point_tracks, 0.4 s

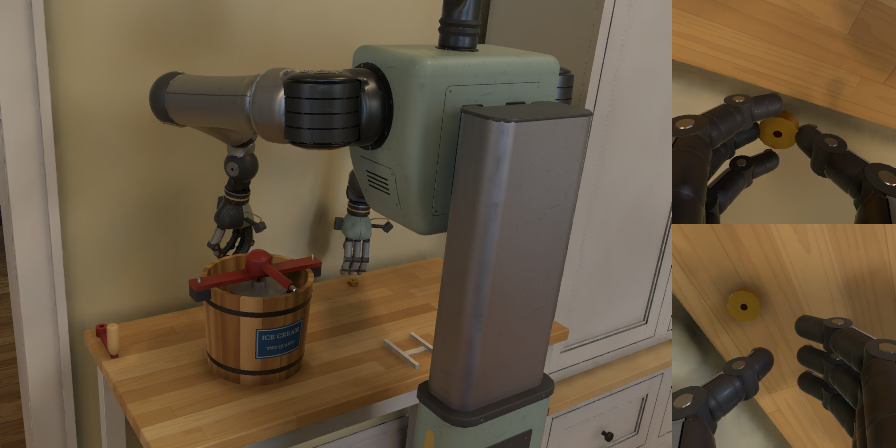R 37 109 1831, -13 93 33, 22 35 -91, 16, tips 0 -16 145, 23 17 147, 0 17 147, -23 16 146. L -257 74 1657, -20 88 44, -67 21 -72, 24, tips 0 17 144, 23 -10 144, 0 -24 148, -23 -9 144. Base. Camera 806, 6 -94 -35
0: (355.6, 221.9, 1.792)
1: (347.5, 262.1, 1.848)
2: (350.7, 267.6, 1.815)
3: (0.000, -0.016, 0.145)
4: (0.023, 0.017, 0.147)
5: (0.000, 0.017, 0.147)
6: (-0.023, 0.016, 0.146)
10: (233.4, 209.3, 1.604)
11: (219.2, 256.3, 1.641)
12: (233.5, 251.9, 1.672)
13: (0.000, 0.017, 0.144)
14: (0.023, -0.010, 0.144)
15: (0.000, -0.024, 0.148)
16: (-0.023, -0.009, 0.144)
base: (0.000, 0.000, 0.000)

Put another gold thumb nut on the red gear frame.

0: (355.8, 222.0, 1.793)
1: (347.7, 261.6, 1.852)
2: (351.2, 268.1, 1.814)
3: (0.000, -0.022, 0.145)
4: (0.023, 0.020, 0.147)
5: (0.000, 0.020, 0.147)
6: (-0.023, 0.020, 0.146)
10: (233.5, 207.8, 1.603)
11: (221.7, 254.2, 1.645)
12: (231.3, 251.3, 1.666)
13: (0.000, 0.012, 0.142)
14: (0.023, -0.011, 0.145)
15: (0.000, -0.012, 0.145)
16: (-0.023, -0.011, 0.145)
